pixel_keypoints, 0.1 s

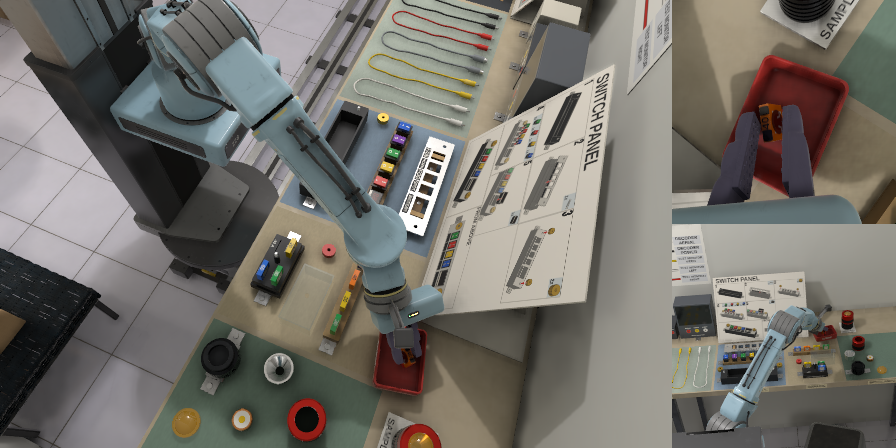R 100 199 659, 23 93 29, -93 30 -21, 20. Camera 715, 4 -48 -88

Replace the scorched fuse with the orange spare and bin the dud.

R552572472576674471552686472
